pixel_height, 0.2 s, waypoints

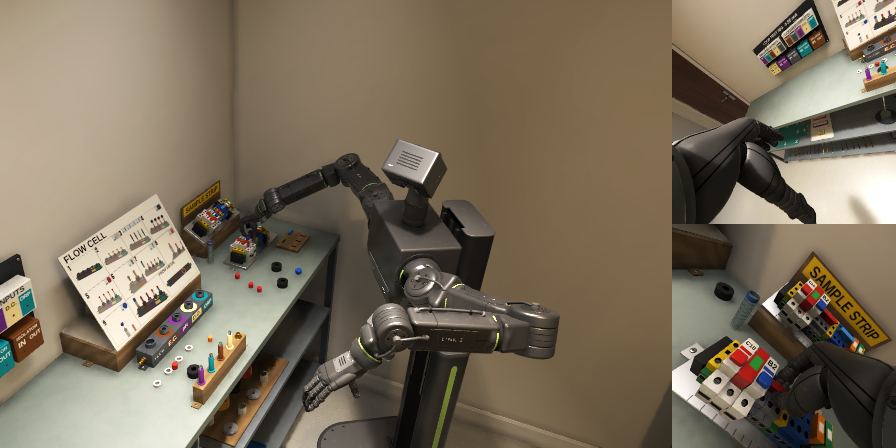R -238 1121 1822, 0 100 1, -94 0 33, 2, tips 13 31 104, 18 45 105, 8 46 105, -8 36 47, -18 35 43. L 62 843 796, 0 100 0, 98 0 21, 81, tips 13 10 103, 18 -89 104, 3 -90 105, -11 -90 102, -24 -88 86. Base. Camera 1193, 4 49 87, 100 -8 0

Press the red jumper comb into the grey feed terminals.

R247236071499501500498t502512496i500494498m498494498r500499501l501499501 L330394350500500500500 B500500500
